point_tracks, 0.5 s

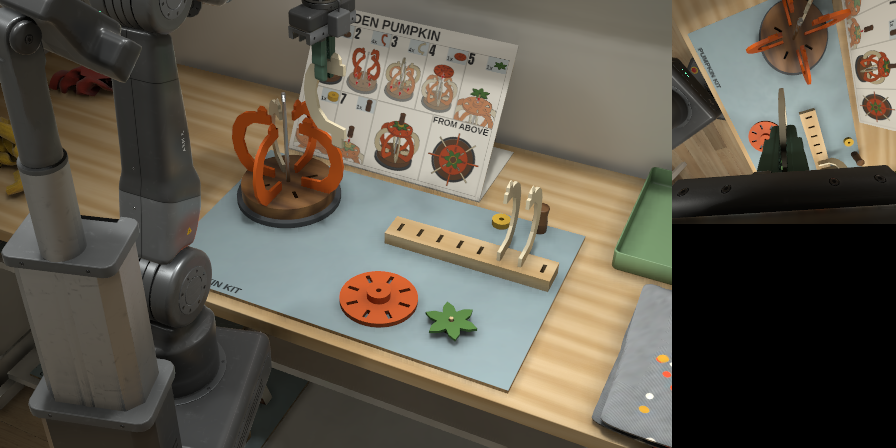R -19 -250 1627, 2 80 59, 65 -46 60, 5. Camera 1137, -2 -79 -61
0: (321.1, 1.1, 1.555)
1: (318.0, 72.9, 1.619)
2: (328.2, 67.2, 1.634)

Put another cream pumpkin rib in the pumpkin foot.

0: (243.0, -12.8, 1.578)
1: (246.7, 58.2, 1.642)
2: (249.2, 52.5, 1.658)
